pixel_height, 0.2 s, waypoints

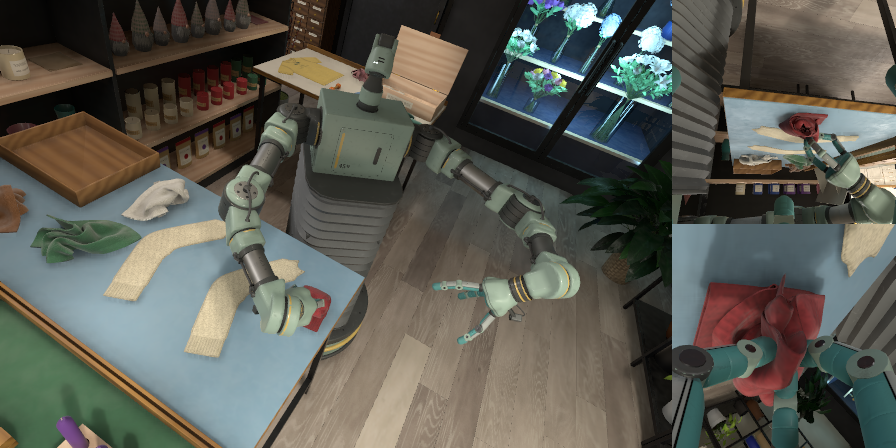R 96 804 577, 30 70 65, 30 -71 63, 8, tips 0 -14 144, 9 6 144, -10 7 144. L 463 710 554, -59 79 15, 16 30 -94, 142, tips 0 82 147, 71 -41 146, -71 -41 147. Base. Camera 857, 14 66 74, 98 -21 0

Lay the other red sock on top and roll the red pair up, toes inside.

R305303052497499501492t500507497i493495496m506495496 L454306147 B500500500
